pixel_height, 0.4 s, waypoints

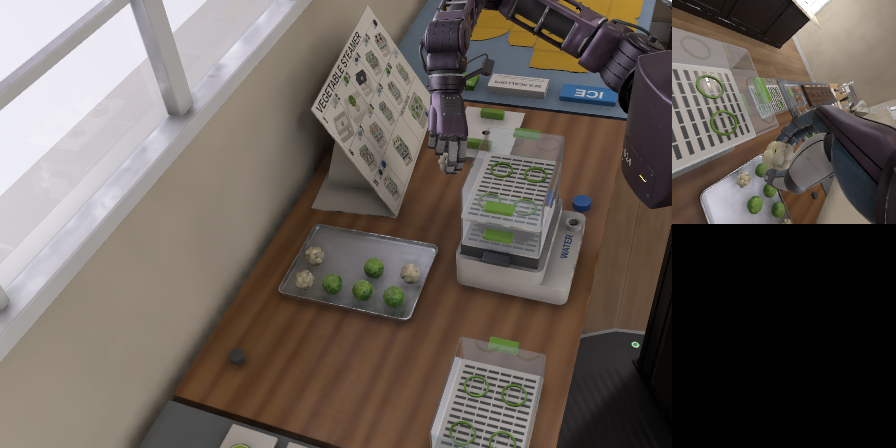R 94 804 1010, -18 98 -1, 8 0 -100, 31, tips 13 19 104, 20 63 105, 5 63 105, -8 36 47, -19 35 43. Base. Camera 1057, -9 67 73, 99 13 0

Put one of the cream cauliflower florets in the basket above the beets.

R486169240501466499485t500511498i499495499m500495498r500499501l500500500 B500499500
